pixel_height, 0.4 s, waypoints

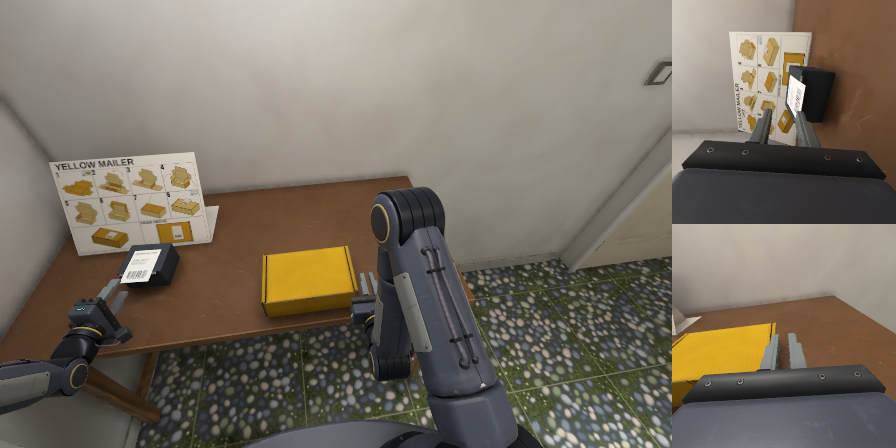R 81 644 443, -12 14 98, 99 3 12, 12. L -549 647 410, -9 18 98, 2 98 -18, 34. Base. Camera 765, 0 71 71, 100 0 0

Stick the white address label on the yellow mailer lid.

R366277122500500500500 L130283082500501500492 B499500500
